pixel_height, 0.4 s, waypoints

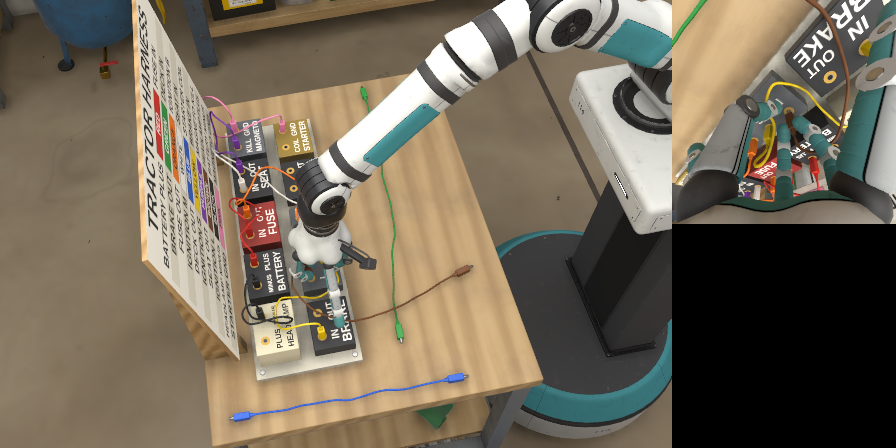R -86 1098 623, -10 100 0, -100 -10 -1, 21, tips 0 -18 147, 113 -37 129, 11 16 148, -11 14 147, -113 -36 129. Base. Camera 1171, -4 84 55, 100 5 0

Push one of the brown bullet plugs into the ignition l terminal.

R318268068500500499485t500500500i500500500m476489486r524495488l500500500
